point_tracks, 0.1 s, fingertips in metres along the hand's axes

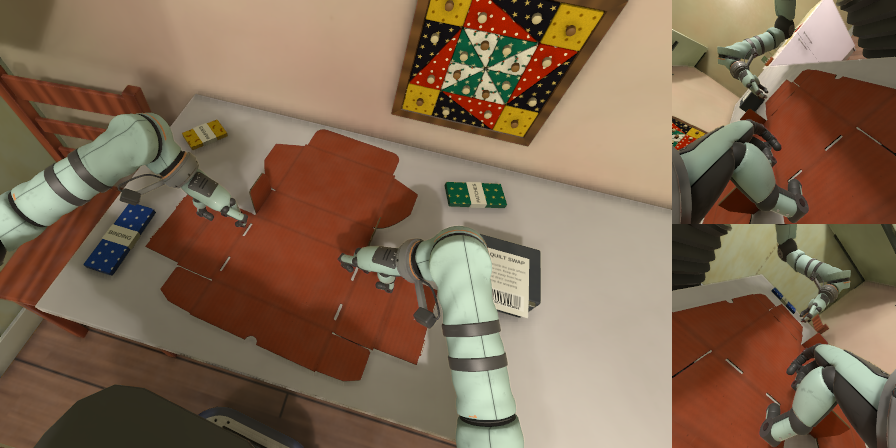R 48 96 661, -15 48 86, -87 -47 12, 28, tips 13 11 91, 13 67 91, 5 37 62. L -206 -2 705, 4 55 83, -95 -23 20, 29, tips 13 -11 91, 13 -68 91, 5 -37 62. Base. Camera 659, 6 -54 -84
0: (379.6, 248.5, 0.558)
1: (374.8, 284.5, 0.658)
2: (350.4, 271.0, 0.664)
3 thumb: (0.013, 0.011, 0.091)
4 index: (0.013, 0.067, 0.091)
5 middle: (0.005, 0.037, 0.062)
10: (203.5, 180.5, 0.605)
11: (213.2, 219.0, 0.709)
12: (236.5, 225.0, 0.700)
13 thumb: (0.013, -0.011, 0.091)
14 index: (0.013, -0.068, 0.091)
15 middle: (0.005, -0.037, 0.062)
base: (0.000, 0.000, 0.000)

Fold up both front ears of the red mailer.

0: (383.4, 284.4, 0.538)
1: (377.4, 316.3, 0.639)
2: (352.3, 302.1, 0.644)
4 index: (0.014, 0.068, 0.092)
5 middle: (0.005, 0.037, 0.061)
10: (176.1, 200.9, 0.593)
11: (189.9, 237.6, 0.697)
12: (213.2, 244.0, 0.687)
13 thumb: (0.013, -0.010, 0.090)
14 index: (0.013, -0.067, 0.091)
